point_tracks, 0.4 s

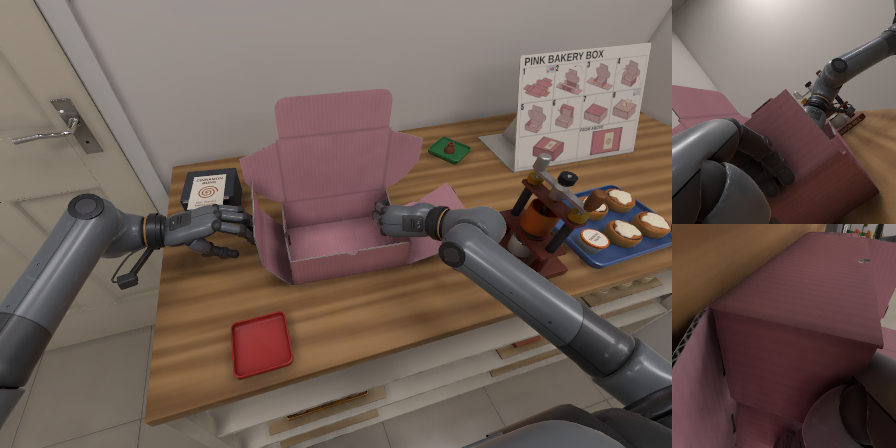R 120 -20 717, -12 -30 95, -99 9 -10, 0, tips 10 39 122, 24 52 124, 6 52 125, -13 52 121. L -187 41 619, 63 39 68, -73 59 34, 42, tips 17 -18 124, 26 -76 124, 6 -77 125, -15 -75 121. Base. Head -17 47. Camera 1420, 0 -68 -73
0: (404.5, 230.9, 0.603)
1: (391.5, 213.8, 0.718)
2: (383.0, 214.6, 0.716)
3: (0.010, 0.039, 0.122)
4: (0.024, 0.052, 0.124)
5: (0.006, 0.052, 0.125)
6: (-0.013, 0.052, 0.121)
10: (182.6, 220.1, 0.538)
11: (230.8, 252.6, 0.630)
12: (250.4, 234.9, 0.609)
13: (0.017, -0.018, 0.124)
14: (0.026, -0.076, 0.124)
15: (0.006, -0.077, 0.125)
16: (-0.015, -0.075, 0.121)
base: (0.000, 0.000, 0.000)
head: (-0.290, 0.824)

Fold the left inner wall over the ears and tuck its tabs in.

0: (404.8, 234.9, 0.611)
1: (391.9, 217.3, 0.726)
2: (383.5, 218.0, 0.724)
3: (0.020, 0.066, 0.110)
4: (0.023, 0.040, 0.118)
5: (0.006, 0.042, 0.120)
6: (-0.013, 0.047, 0.119)
10: (213.3, 210.2, 0.538)
11: (259.6, 242.5, 0.629)
12: (279.1, 223.7, 0.606)
15: (0.006, -0.077, 0.124)
head: (-0.289, 0.824)
